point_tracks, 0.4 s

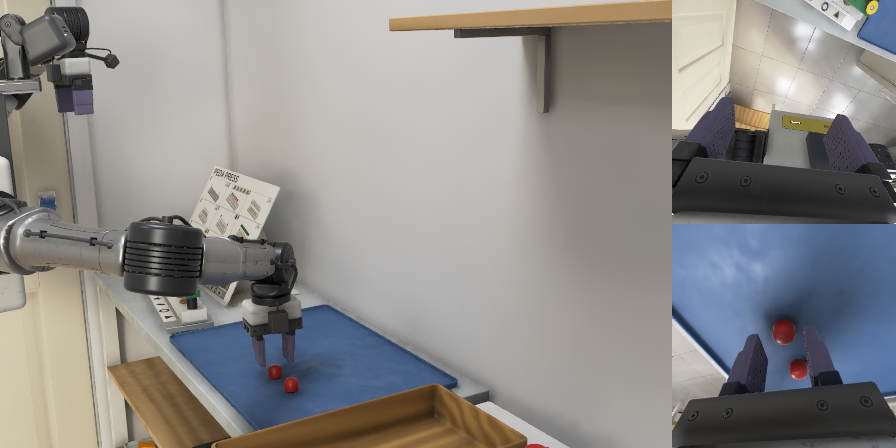R -110 234 1450, 3 97 23, 93 -11 35, 41. L -557 -248 1734, 3 97 22, 60 16 -78, 94. Base. Camera 596, -3 -97 -22
0: (269.8, 289.7, 1.423)
1: (256.9, 356.7, 1.440)
2: (289.4, 351.0, 1.461)
10: (68.1, 49.3, 1.707)
11: (83.6, 108.0, 1.690)
12: (65.0, 105.5, 1.779)
base: (0.000, 0.000, 0.000)

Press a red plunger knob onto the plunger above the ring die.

0: (270.0, 296.3, 1.425)
1: (257.2, 363.1, 1.442)
2: (289.6, 357.3, 1.463)
